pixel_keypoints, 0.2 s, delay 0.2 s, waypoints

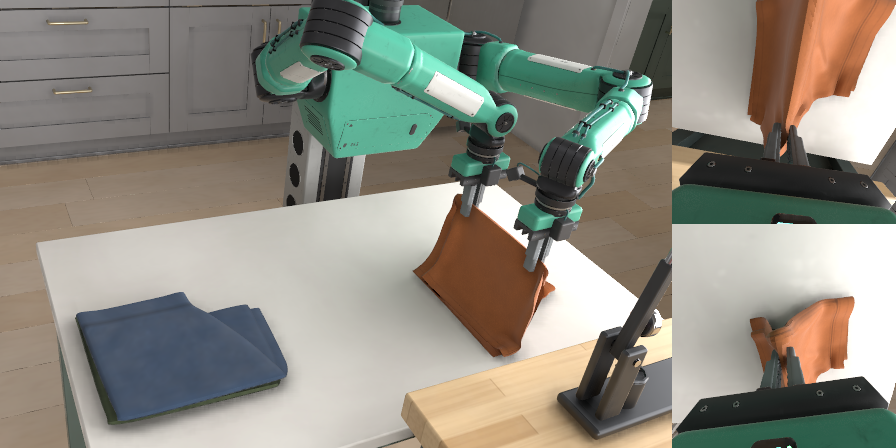R 270 -31 1488, -11 85 52, 86 -18 47, 9. L 364 71 1350, -12 84 53, 87 -17 47, 10. Base. Camera 885, 12 -84 -53

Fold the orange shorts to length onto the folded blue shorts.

R648375489631458490639454488 L718450487705534487696538489 B500500500
